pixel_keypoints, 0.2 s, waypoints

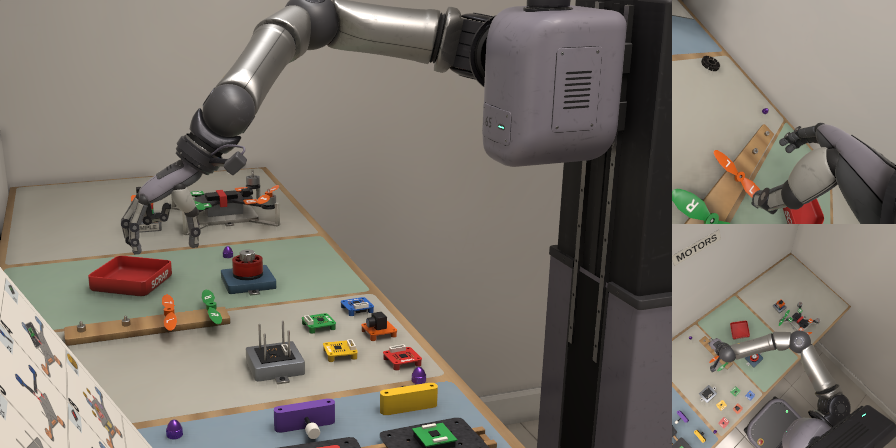R -234 25 1216, 1 95 31, -98 7 -20, 63, tips 12 1 104, 20 77 105, 5 78 105, -8 34 55. Base. Camera 523, -1 -95 -31

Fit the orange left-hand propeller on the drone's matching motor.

R326458513364578514301586513t500499500i500499500m500500500r500500500 B500500500
